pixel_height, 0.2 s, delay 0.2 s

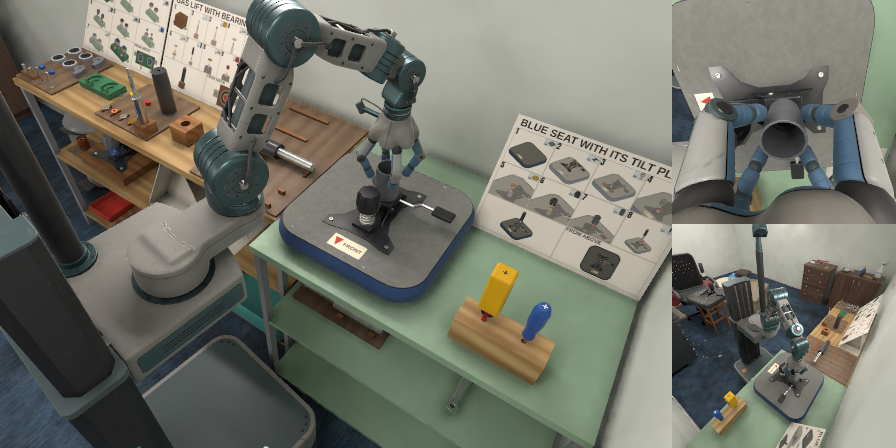R 144 746 893, 0 100 -1, 100 1 9, 66, tips 0 -43 157, 42 0 157, 0 42 158, -42 0 157. Base. Camera 921, 2 72 69, 100 -2 0

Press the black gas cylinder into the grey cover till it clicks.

R389162199500500500503t500499500i502500500m500502500r498500500 B500500500
